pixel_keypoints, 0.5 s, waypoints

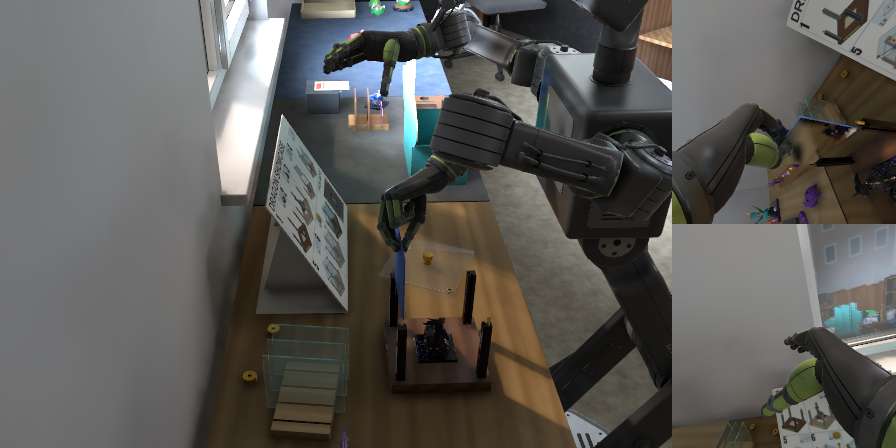R 39 -273 1297, -49 80 -34, -87 -48 13, 96, tips 15 -12 123, 21 106 124, 4 106 125, -13 107 122, -28 104 102. L 110 35 1209, -9 100 0, 99 9 5, 0, tips 15 -41 124, 24 -51 125, 6 -53 124, -10 -43 56, -22 -42 51. Camera 1754, -2 -84 -54

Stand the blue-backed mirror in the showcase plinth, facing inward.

R550210500547300501493257500 L568430505568535505554533505t507461476i494523487m498519488r500500500l501501501
